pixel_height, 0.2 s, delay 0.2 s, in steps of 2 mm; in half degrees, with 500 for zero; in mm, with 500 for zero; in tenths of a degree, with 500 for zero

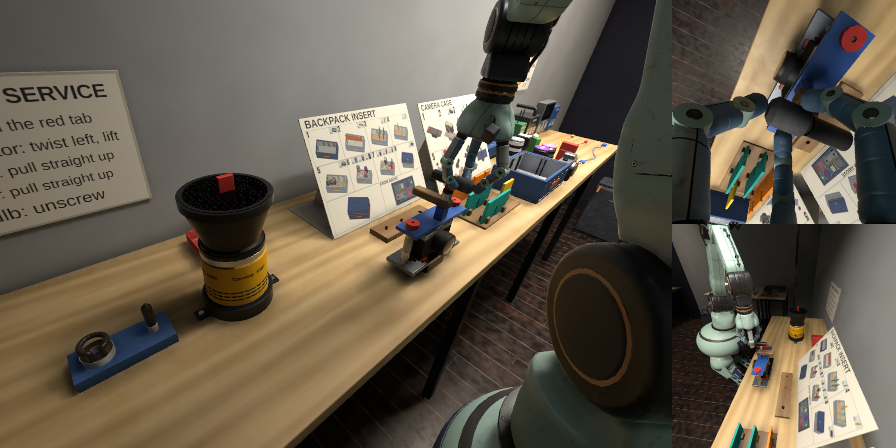R 266 237 554, -1 100 -1, -66 0 75, 35, tips 0 -24 145, 24 11 146, -23 12 146. Base. Camera 1278, 4 53 85, 100 -7 0

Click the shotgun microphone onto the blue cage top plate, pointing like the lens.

R467177524500500500511t500493501i503504501m496504501 B500500500
